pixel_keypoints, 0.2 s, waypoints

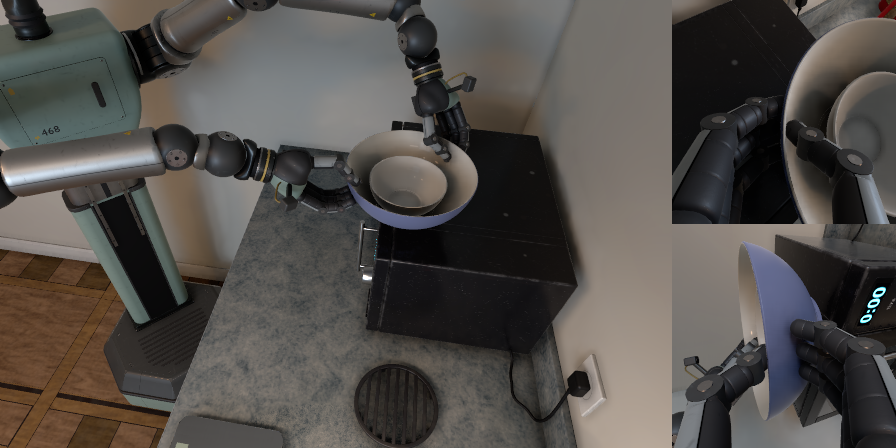R 25 -68 819, 93 22 30, -36 71 60, 17, tips 0 -16 144, 23 15 145, 0 18 147, -23 20 146. L 232 -146 903, 31 94 16, -77 35 -53, 3, tips 0 10 144, 23 -5 146, 0 -11 147, -23 0 143. Camera 964, 2 -69 -73

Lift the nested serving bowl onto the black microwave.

R472428491536444492532457482t500523488i500491498m500481492r500484494 L615314490629402491634399487t500475486i500510495m500520490r500509495
